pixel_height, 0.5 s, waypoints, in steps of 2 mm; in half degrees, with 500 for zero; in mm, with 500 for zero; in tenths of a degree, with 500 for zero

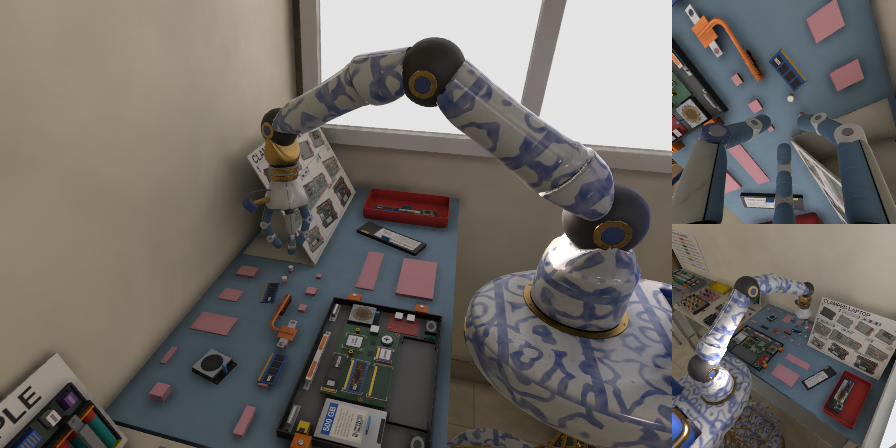R -102 500 789, 3 99 -11, -24 11 96, 36, tips 0 -26 147, 22 13 147, -23 14 147. Base. Camera 1401, 0 50 87, 100 0 0

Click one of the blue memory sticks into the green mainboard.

R266280420498533502499t500500500i500499500m499500500 B500500500
